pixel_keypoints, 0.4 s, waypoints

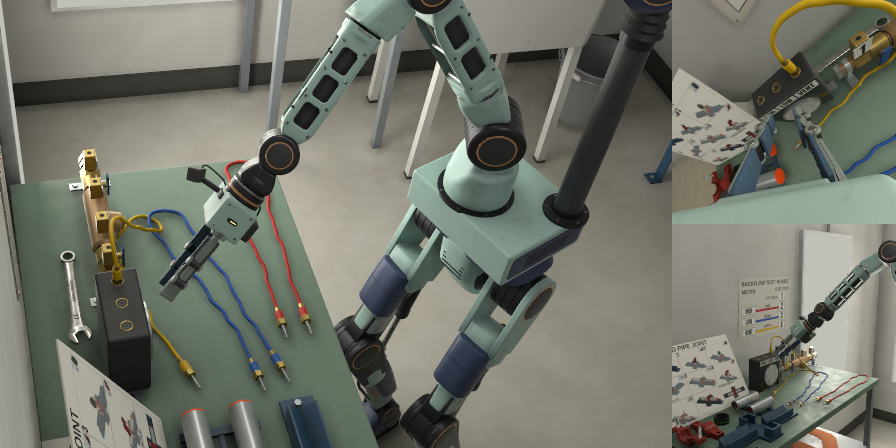R -269 96 1650, -63 76 16, -18 -35 92, 34. Camera 2307, 13 -69 -71

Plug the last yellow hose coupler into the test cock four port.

R389536501349633494359627497
